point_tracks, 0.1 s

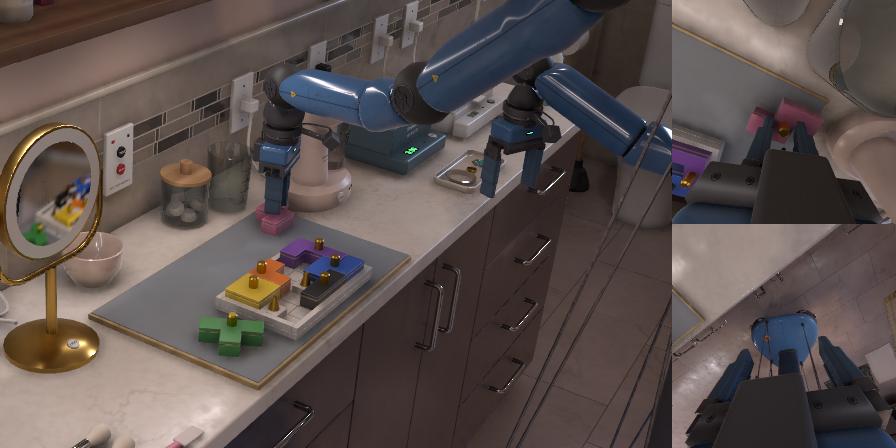R 308 -72 2001, -10 89 44, 78 -20 59, 94. L -108 -39 2021, -10 89 44, 25 -40 88, 32. Base. Camera 1783, 10 -89 -44
0: (519.3, 120.3, 1.948)
1: (485.1, 188.8, 1.968)
2: (529.3, 177.2, 2.035)
10: (280.3, 139.9, 1.968)
11: (279.4, 196.0, 2.044)
12: (270.9, 207.1, 1.998)
base: (0.000, 0.000, 0.000)

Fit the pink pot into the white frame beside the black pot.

10: (280.4, 139.9, 1.968)
11: (276.9, 199.4, 2.030)
12: (273.6, 203.7, 2.012)
